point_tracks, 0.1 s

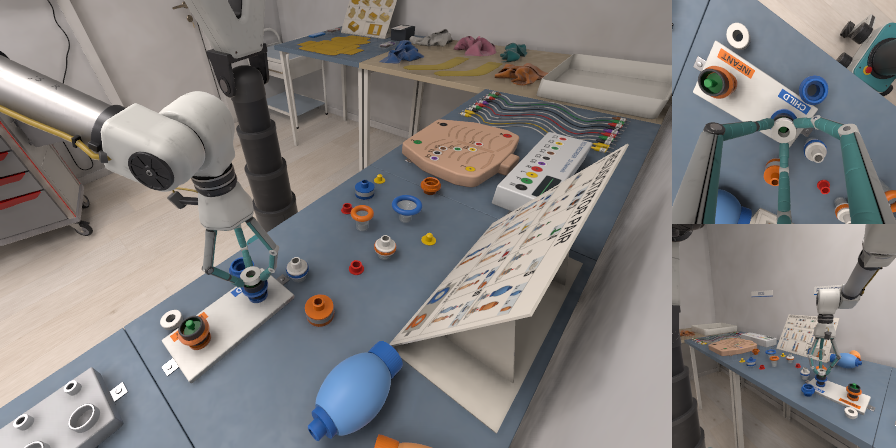R -162 95 601, 6 74 67, 65 -53 54, 33, tips 0 -23 199, 19 11 199, -20 12 199. Base. Camera 540, -6 -74 -67
0: (232.2, 226.2, 0.521)
1: (238.2, 281.8, 0.587)
2: (260.4, 264.5, 0.615)
3: (0.000, -0.023, 0.199)
4: (0.019, 0.011, 0.199)
5: (-0.020, 0.012, 0.199)
base: (0.000, 0.000, 0.000)

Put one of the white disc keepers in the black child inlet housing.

0: (233.1, 229.6, 0.526)
1: (242.2, 281.9, 0.596)
2: (258.1, 269.4, 0.616)
3: (0.000, -0.012, 0.196)
4: (0.004, 0.001, 0.194)
5: (-0.005, 0.004, 0.194)
